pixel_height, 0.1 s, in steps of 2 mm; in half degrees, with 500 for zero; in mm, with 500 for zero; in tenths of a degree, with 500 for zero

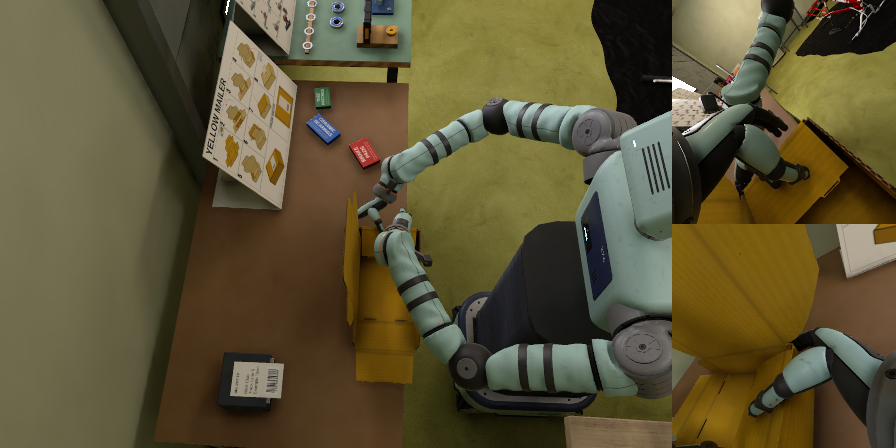R 24 1315 569, 5 30 -95, -94 34 6, 81, tips 17 -10 102, 18 89 104, 4 90 105. L 114 1287 577, 1 99 11, -19 11 -98, 57, tips 13 -5 104, 18 -74 105, 3 -75 105. Base. Camera 2183, -4 90 43, 100 4 0

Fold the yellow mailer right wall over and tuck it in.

R365240433500500501491t493504501i500499500m500500500 L400234442497495501491t500495500i500504500m500504500 B500500500
